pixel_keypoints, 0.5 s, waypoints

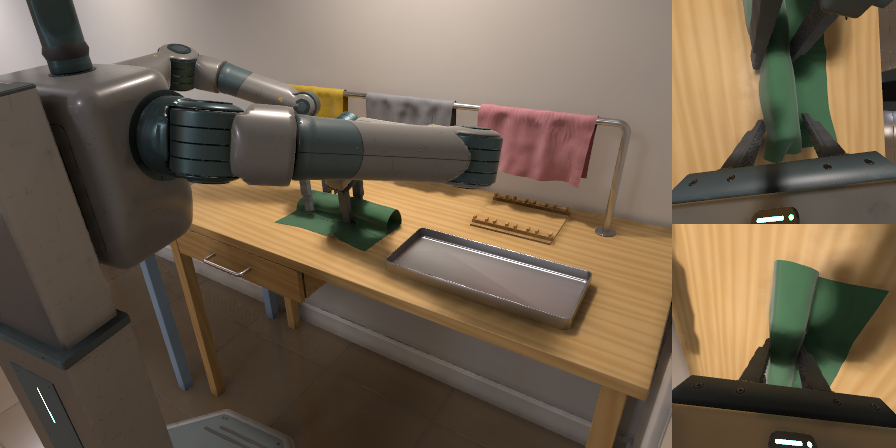R 45 -33 1288, 10 67 74, -55 66 -52, 44. L -46 -59 1348, 13 95 27, -60 30 -74, 72. Base. Camera 1419, -8 -87 -48

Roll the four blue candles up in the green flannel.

R504441483520460490512488504 L485397502475466488496462492
